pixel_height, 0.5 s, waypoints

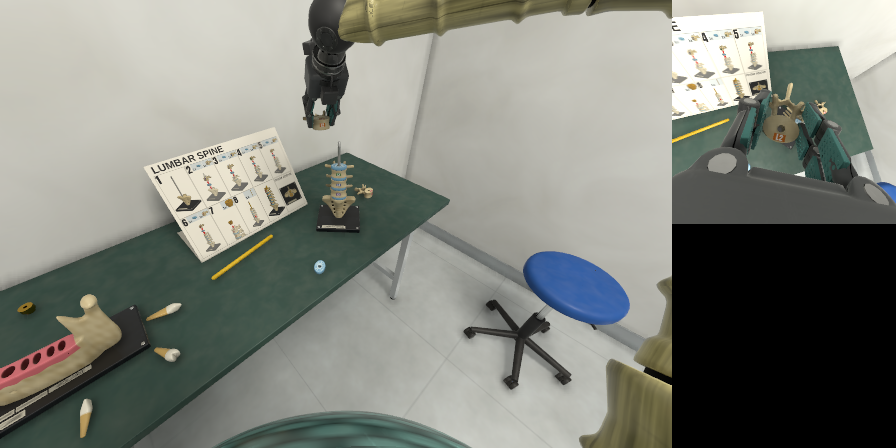R -40 200 665, -17 80 57, 96 1 27, 43. Base. Head -6 40. Camera 582, 0 65 76, 100 0 0

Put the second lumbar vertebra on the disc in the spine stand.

R338120349500537499490 B500500500
